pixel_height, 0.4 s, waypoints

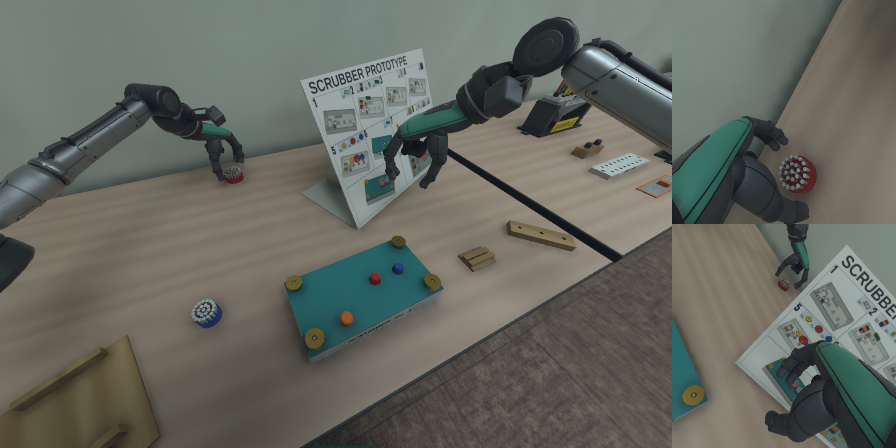R 136 240 354, 0 100 0, -83 0 55, 42, tips 15 18 125, 24 75 126, 6 75 125, -10 40 66, -22 39 59. L -288 330 534, 0 100 0, -21 0 -98, 75, tips 15 -1 125, 24 -91 125, 7 -91 126, -10 -40 66, -21 -39 59. Base. Head 0 26. Camera 370, 0 72 69, 100 0 0

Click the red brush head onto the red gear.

R408175130t499500500i500500500m500500500r500500500l500500500 L232173017500500500487t500496500i500509500m500509500r500500500l500500500 B500500500
